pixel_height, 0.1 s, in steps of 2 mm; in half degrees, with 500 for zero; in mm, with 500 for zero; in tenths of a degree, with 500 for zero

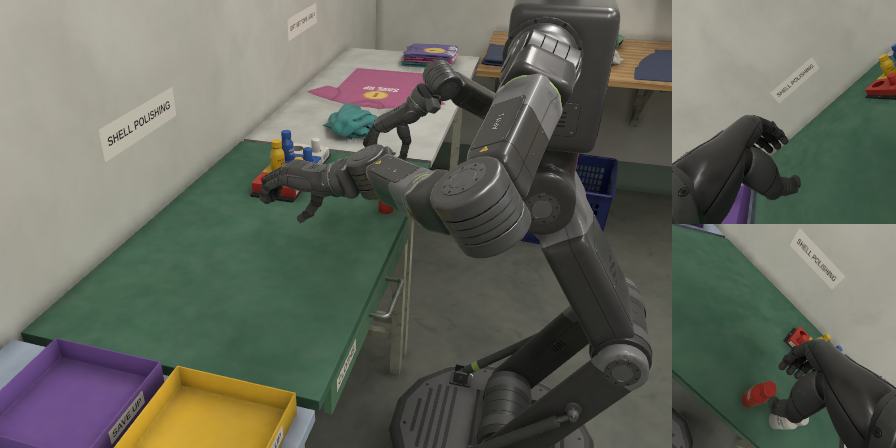R 114 630 1408, -7 100 0, -99 -6 11, 44, tips 16 18 124, 22 76 126, 4 77 125, -12 77 122, -27 78 110. L -95 571 1068, -42 87 26, 74 49 -46, 51, tips 15 -14 124, 21 -80 126, 4 -79 126, -12 -80 121, -28 -82 109. Base. Camera 1553, -1 50 87, 100 1 0

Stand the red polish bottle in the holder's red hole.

R387162456500500500499t500500500m500500500r500500500l500499500 L288204491500500500499t500501500i500500500m500500500r500499500l500500500 B500500500
